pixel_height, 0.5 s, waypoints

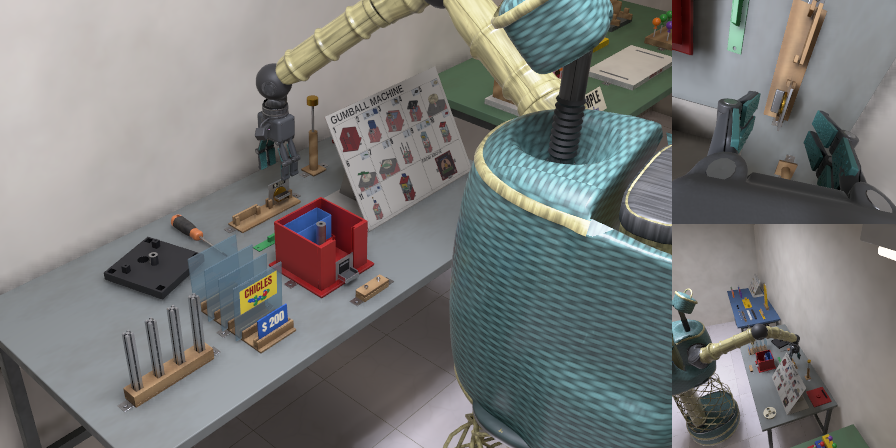R -149 1079 1891, 0 100 0, -72 0 69, 70. Base. Camera 1191, 0 55 83, 100 0 0

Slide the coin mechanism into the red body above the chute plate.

R277175085500501500457 B500500500
